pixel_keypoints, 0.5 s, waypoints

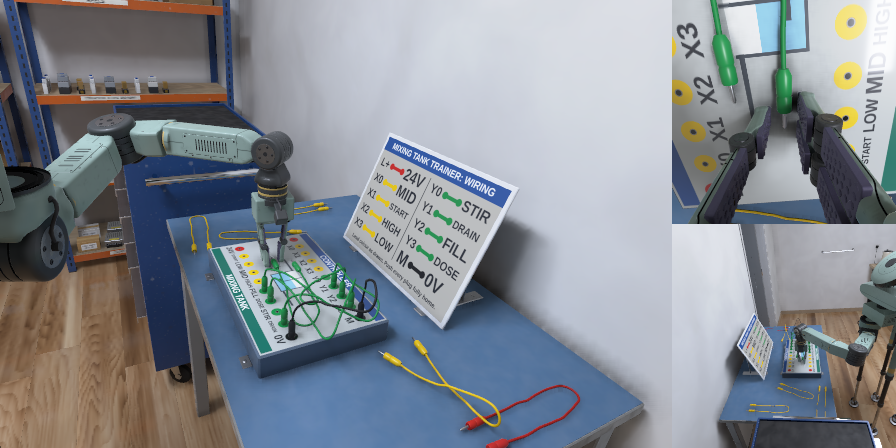R -145 70 979, -6 90 42, -93 10 -35, 23. Base. Camera 560, 6 -90 -43

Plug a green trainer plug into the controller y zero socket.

R436462493447533495426537492 B500500500
